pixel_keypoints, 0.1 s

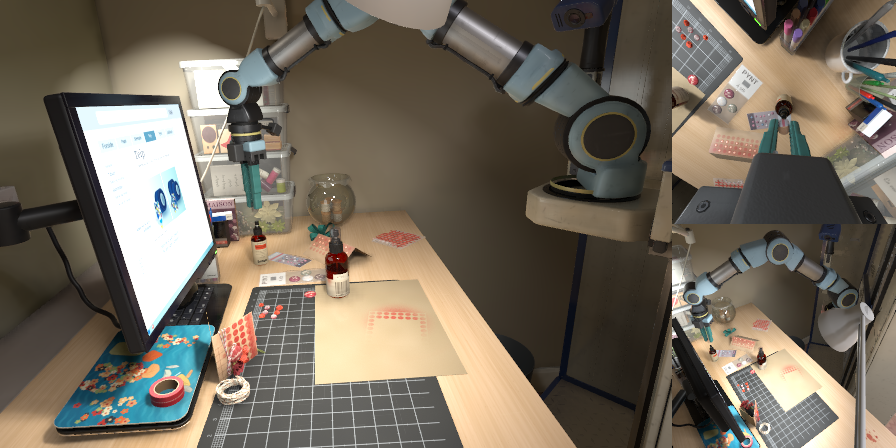R -182 -48 934, 5 95 32, -70 -20 69, 15. Camera 387, -5 -95 -31

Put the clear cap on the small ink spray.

R412401508421481514417480503
